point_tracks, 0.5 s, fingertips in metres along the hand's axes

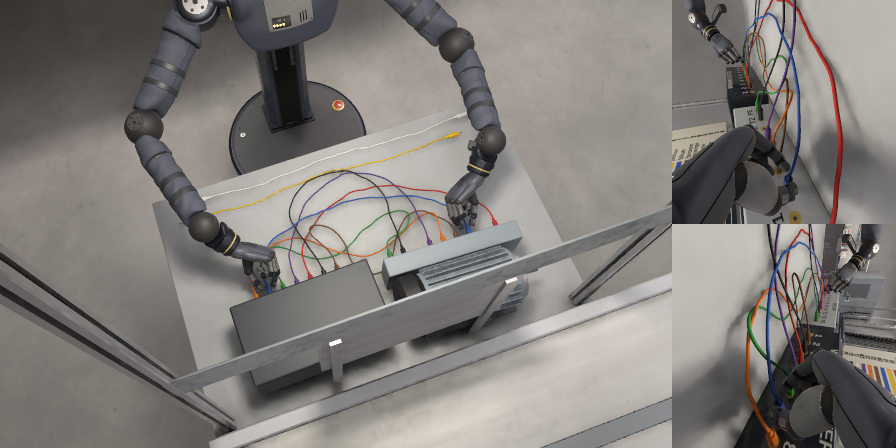R -173 151 1707, 24 92 31, 94 -30 17, 6, tips 15 32 124, 16 62 125, 6 44 74, -10 40 66, -22 39 60. L 336 -2 1761, 27 91 32, 95 -30 5, 5, tips 14 -32 124, 16 -62 126, 6 -43 73, -10 -40 66, -21 -39 60. Base. Camera 1688, -2 -38 -93
0: (252.9, 239.6, 1.670)
1: (261.2, 284.8, 1.705)
2: (271.0, 281.6, 1.709)
3 thumb: (0.015, 0.032, 0.124)
4 index: (0.016, 0.062, 0.125)
5 middle: (0.006, 0.044, 0.074)
6 ring: (-0.010, 0.040, 0.066)
7 little: (-0.022, 0.039, 0.060)
10: (455.0, 179.0, 1.722)
11: (469.5, 220.6, 1.761)
12: (460.2, 223.5, 1.760)
13 thumb: (0.014, -0.032, 0.124)
14 index: (0.016, -0.062, 0.126)
15 middle: (0.006, -0.043, 0.073)
16 ring: (-0.010, -0.040, 0.066)
17 little: (-0.021, -0.039, 0.060)
base: (0.000, 0.000, 0.000)

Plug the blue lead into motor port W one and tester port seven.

0: (253.5, 239.8, 1.670)
1: (262.9, 284.7, 1.706)
2: (270.6, 282.1, 1.709)
3 thumb: (0.015, 0.040, 0.124)
4 index: (0.016, 0.053, 0.126)
6 ring: (-0.010, 0.040, 0.065)
10: (455.2, 179.7, 1.722)
11: (468.7, 221.6, 1.761)
12: (461.4, 223.9, 1.760)
13 thumb: (0.015, -0.039, 0.124)
14 index: (0.017, -0.051, 0.125)
15 middle: (0.006, -0.043, 0.074)
